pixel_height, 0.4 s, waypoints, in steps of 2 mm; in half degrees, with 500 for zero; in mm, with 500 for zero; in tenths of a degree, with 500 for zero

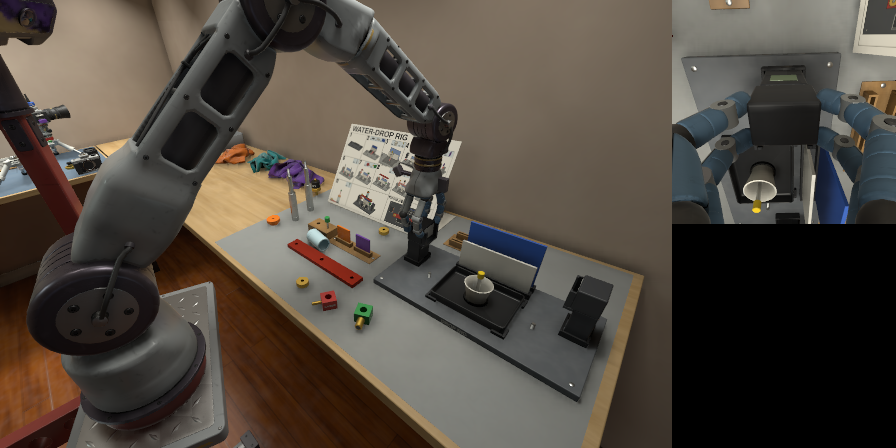R 190 405 651, 0 100 1, 72 -1 70, 51, tips 18 -33 146, 18 34 146, -18 34 146, -18 -33 146. Base. Camera 1291, -3 52 86, 100 6 0

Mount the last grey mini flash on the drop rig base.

R420223443500500500502t500499500i500501500m500501500r500499500 B500500500
